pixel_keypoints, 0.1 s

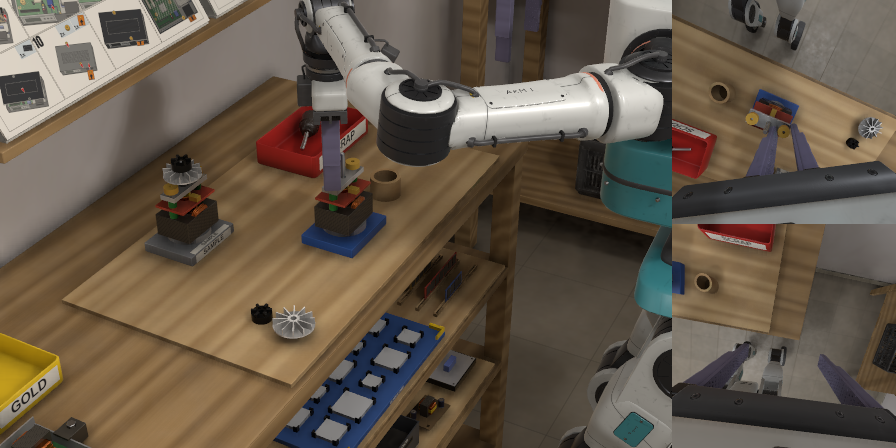R 302 -309 1863, 3 84 54, 46 -49 74, 128. L -6 -71 1649, 3 84 54, 3 54 -84, 25. Base. Camera 955, -3 -84 -54

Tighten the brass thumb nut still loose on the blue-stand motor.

R684129500 L493318500502437501488418499 B500500500
